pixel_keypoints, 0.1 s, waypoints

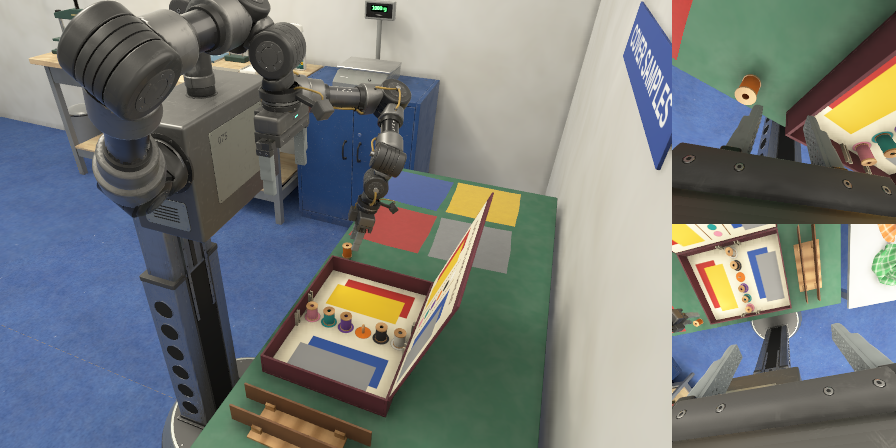R -88 -92 838, 0 83 56, -37 52 -77, 110. L 58 53 1454, -27 81 52, 3 54 -84, 51. Base. Camera 1752, 0 -83 -56

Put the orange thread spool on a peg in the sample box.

R445324500 L523471534513529531510508534 B501500500
